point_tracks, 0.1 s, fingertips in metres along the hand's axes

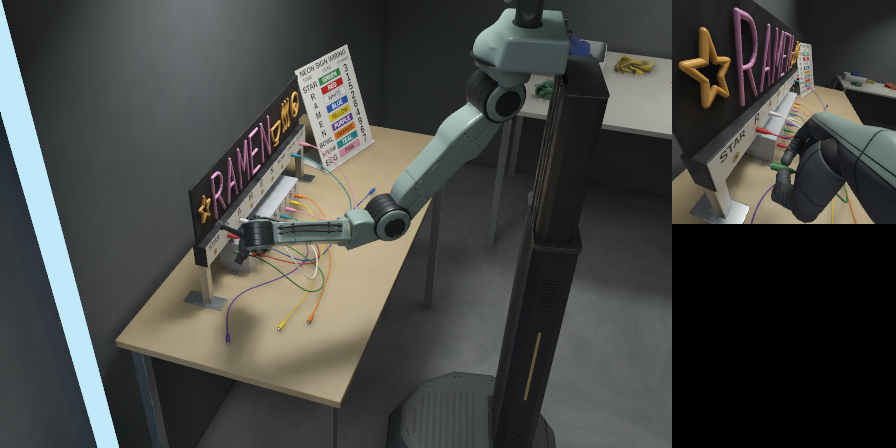R -255 86 2065, -41 61 68, 36 -57 74, 0, tips 23 42 129, 25 66 131, 8 54 76, -14 52 67. Base. Camera 2305, 0 -81 -59
0: (257.4, 228.0, 1.984)
1: (240.8, 256.6, 2.058)
2: (244.1, 252.2, 2.073)
3 thumb: (0.023, 0.042, 0.129)
4 index: (0.025, 0.066, 0.131)
5 middle: (0.008, 0.054, 0.076)
6 ring: (-0.014, 0.052, 0.067)
base: (0.000, 0.000, 0.000)

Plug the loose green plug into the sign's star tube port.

0: (252.0, 229.2, 1.995)
1: (235.8, 257.3, 2.070)
2: (239.3, 253.0, 2.084)
3 thumb: (0.024, 0.048, 0.126)
4 index: (0.026, 0.061, 0.129)
